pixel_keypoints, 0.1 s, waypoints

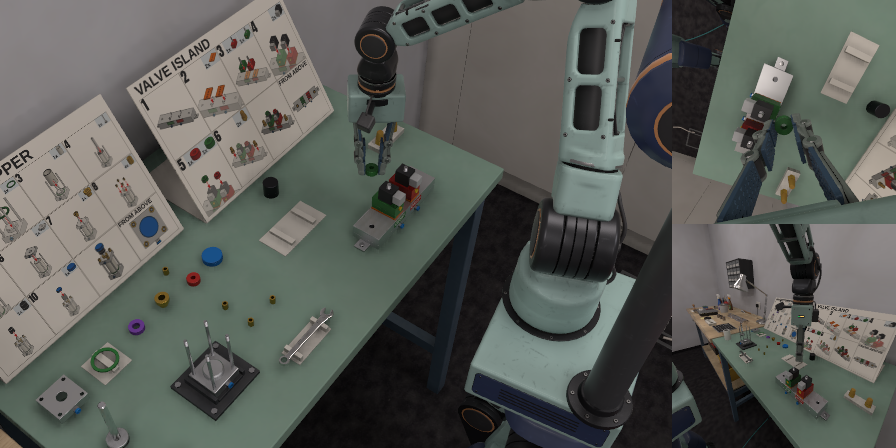R 66 -113 1398, -1 66 75, -100 1 -2, 24. Base. Camera 1115, 0 -66 -75

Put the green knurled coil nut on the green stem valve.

R554343494559414496541421491 B501500500
